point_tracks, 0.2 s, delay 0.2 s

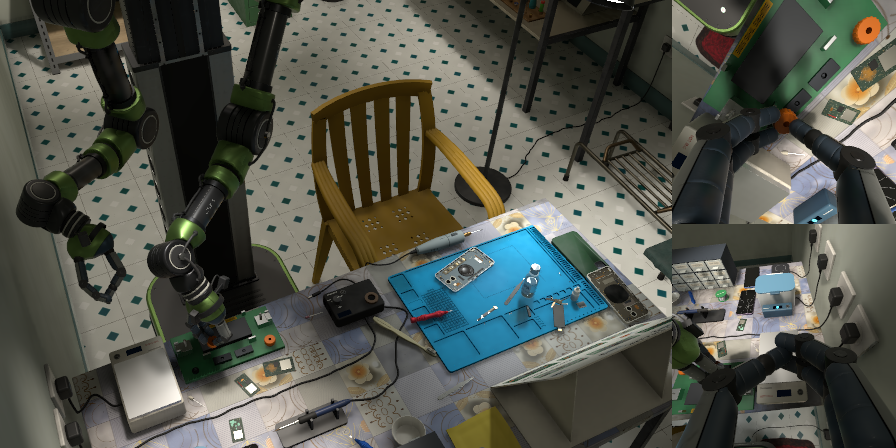R -461 147 1431, 34 94 -10, -91 29 -30, 0, tips 0 -1 139, 12 0 144, -12 0 144. L -275 251 1571, -1 69 72, 86 37 -34, 9, tips 0 14 145, 12 -12 146, -12 -12 146. Base. Camera 1398, 1 -70 -72
0: (88.3, 240.0, 1.444)
1: (111.2, 294.4, 1.435)
2: (101.2, 297.6, 1.428)
3: (0.000, -0.001, 0.139)
4: (0.012, 0.000, 0.144)
5: (-0.012, 0.000, 0.144)
10: (204.2, 303.7, 1.484)
11: (215.9, 339.5, 1.566)
12: (205.4, 333.9, 1.576)
13: (0.000, 0.014, 0.145)
14: (0.012, -0.012, 0.146)
15: (-0.012, -0.012, 0.146)
base: (0.000, 0.000, 0.000)

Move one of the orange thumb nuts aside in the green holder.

0: (88.4, 240.1, 1.444)
1: (111.2, 294.4, 1.435)
2: (101.3, 297.6, 1.428)
3: (0.000, -0.010, 0.143)
4: (0.012, 0.007, 0.147)
5: (-0.012, 0.007, 0.147)
10: (184.3, 319.6, 1.480)
11: (193.4, 355.8, 1.560)
12: (190.3, 349.0, 1.572)
13: (0.000, 0.007, 0.142)
14: (0.012, -0.008, 0.145)
15: (-0.012, -0.007, 0.144)
base: (0.000, 0.000, -0.001)
